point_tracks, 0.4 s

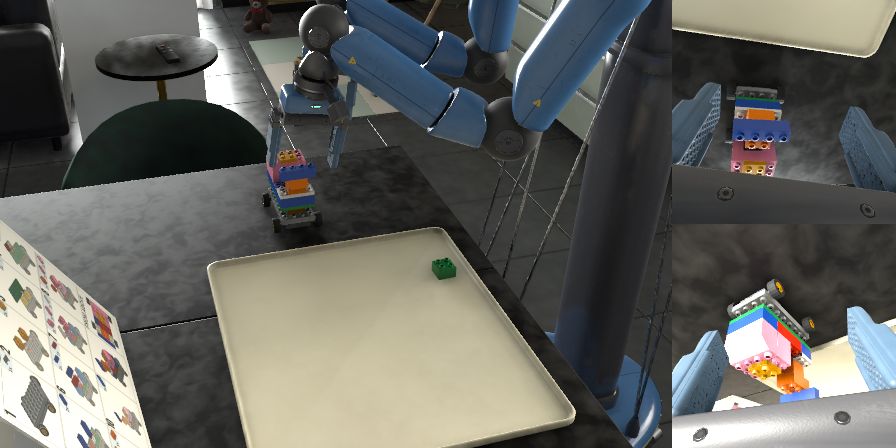R -27 -222 1529, -11 98 19, 99 13 -10, 94. L -55 -110 1292, -17 81 56, -95 1 -31, 94. Base. Camera 1542, -1 -85 -53
0: (327.8, 48.0, 1.506)
1: (292.7, 106.7, 1.535)
2: (349.7, 113.5, 1.523)
10: (312.7, 91.1, 1.226)
11: (268.3, 156.2, 1.275)
12: (334.4, 157.1, 1.310)
base: (0.000, 0.000, 0.000)

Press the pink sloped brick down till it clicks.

done
